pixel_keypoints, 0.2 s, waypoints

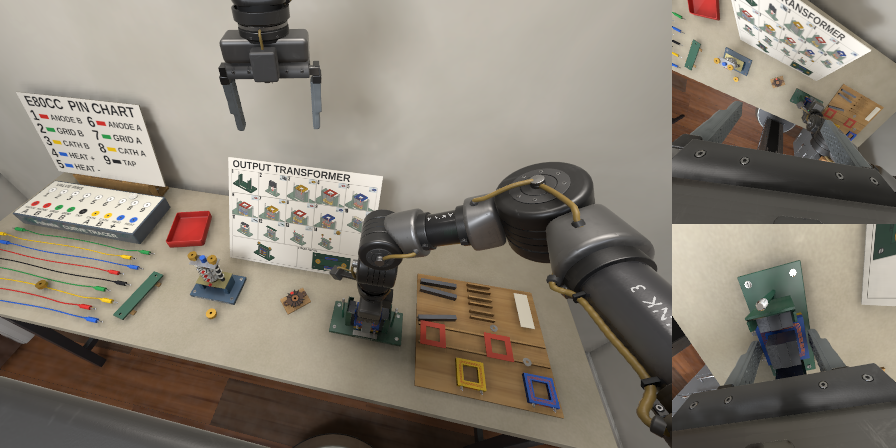R 78 221 721, 0 67 75, 20 -73 65, 65. L -92 -166 472, 0 67 74, 100 -3 2, 110. Base. Camera 740, 0 -67 -74

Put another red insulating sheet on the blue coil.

R537590481528665465536596500 L428216499 B500500500
